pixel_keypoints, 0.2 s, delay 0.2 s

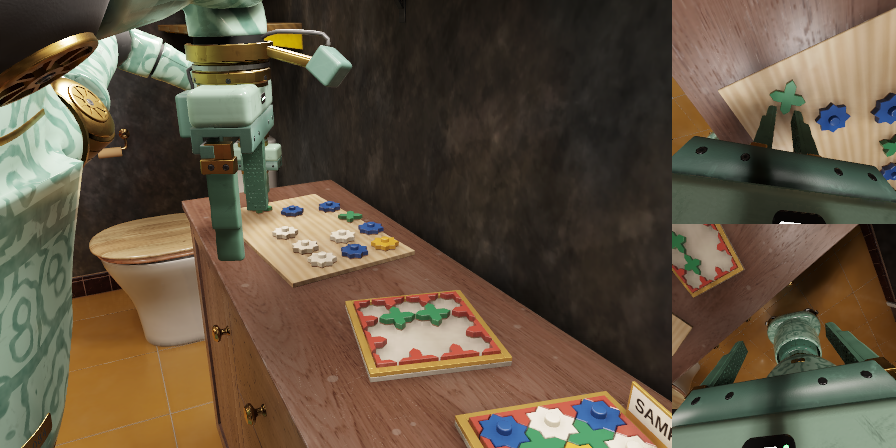R -82 -5 488, 3 93 36, -4 36 -93, 110. L -171 -52 1182, 3 93 36, 99 2 -12, 22. Base. Camera 1169, -3 -93 -36

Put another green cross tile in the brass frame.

R397288500 L418393505 B500500500
